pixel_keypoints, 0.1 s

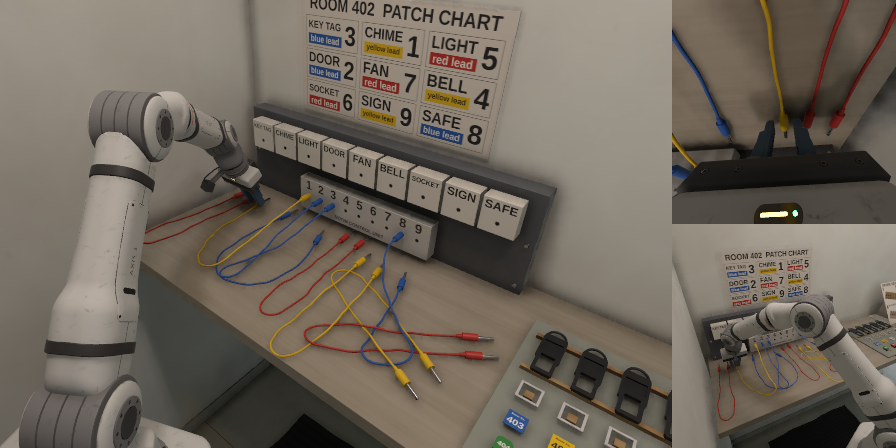R -215 -66 1184, 24 59 77, -80 -34 50, 26. Camera 608, 2 -85 -53

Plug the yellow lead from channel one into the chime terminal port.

R403421508427470507415462507
